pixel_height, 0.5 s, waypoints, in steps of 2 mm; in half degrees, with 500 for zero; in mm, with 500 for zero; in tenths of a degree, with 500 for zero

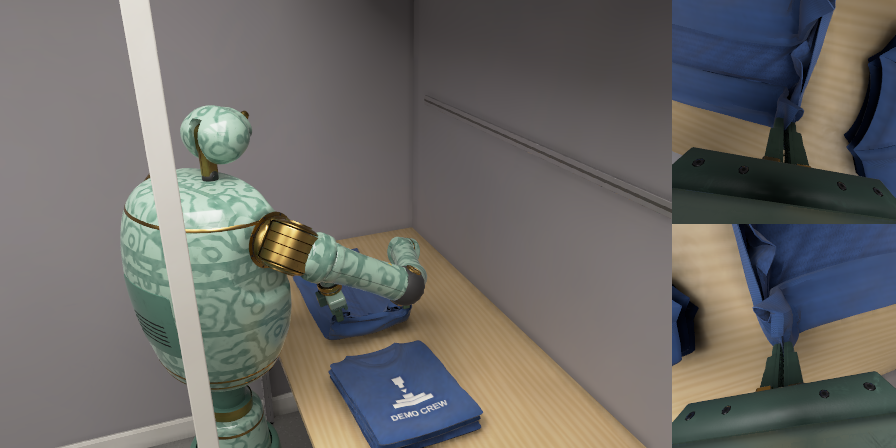R 163 976 1588, 5 96 26, -32 -24 92, 3. L -34 973 1527, 15 95 29, 32 23 -92, 4. Base. Camera 1072, -2 41 91, 100 4 0

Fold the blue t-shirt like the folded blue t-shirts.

R404287074500500500498 L337300075500500500496 B500500500
